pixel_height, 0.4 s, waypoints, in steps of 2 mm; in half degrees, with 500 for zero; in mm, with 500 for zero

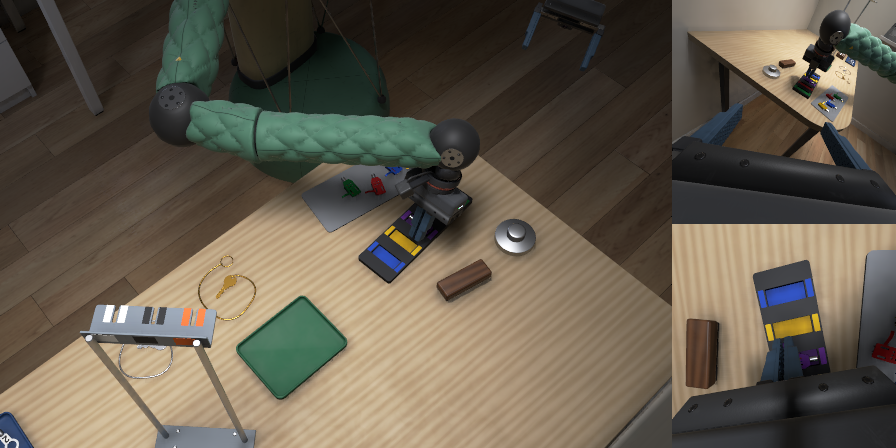R 106 1183 735, -26 93 -25, -73 -1 69, 3. L 392 1067 1073, -41 38 -83, -91 -15 38, 110. Camera 1963, -3 84 54, 100 4 0

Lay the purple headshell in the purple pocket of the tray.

R417232388500501500497 L554052448500500500500
